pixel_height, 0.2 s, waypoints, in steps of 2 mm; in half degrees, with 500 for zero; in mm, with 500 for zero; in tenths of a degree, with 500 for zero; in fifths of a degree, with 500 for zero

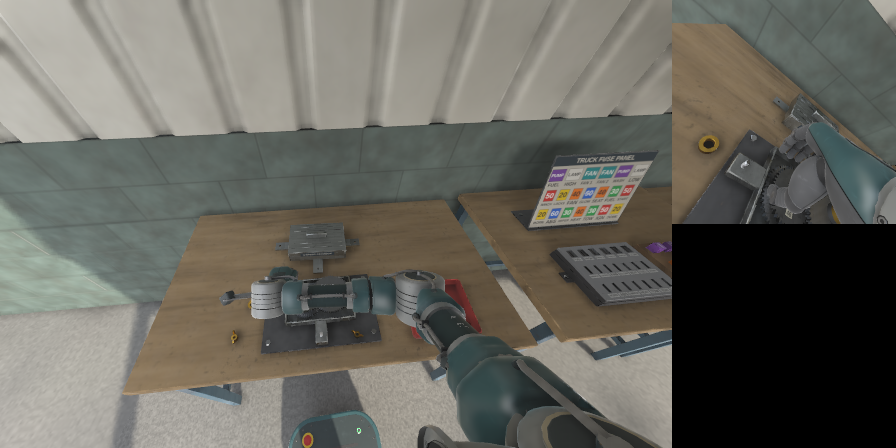R -168 654 322, 1 100 3, -8 -3 100, 48, tips 15 15 124, 21 78 125, 4 78 125, -12 79 122, -27 81 110. Base. Head -8 47. Camera 1569, 0 73 68, 100 0 0

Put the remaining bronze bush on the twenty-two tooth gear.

R266294449500500500501t500499500i500500500m500500500r500500500l500500500 B500500500
